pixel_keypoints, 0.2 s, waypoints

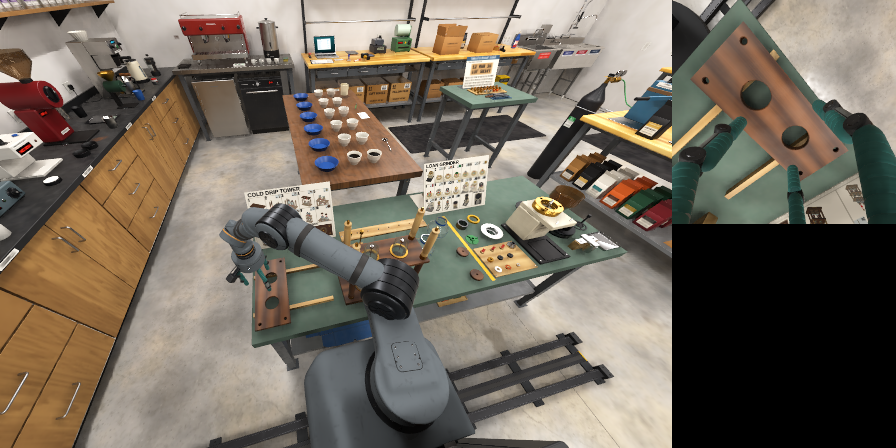R -305 227 913, 1 67 75, -96 21 -17, 98. Base. Camera 952, 0 -68 -73

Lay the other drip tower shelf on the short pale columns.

R416565537437582532409592534 B500500500
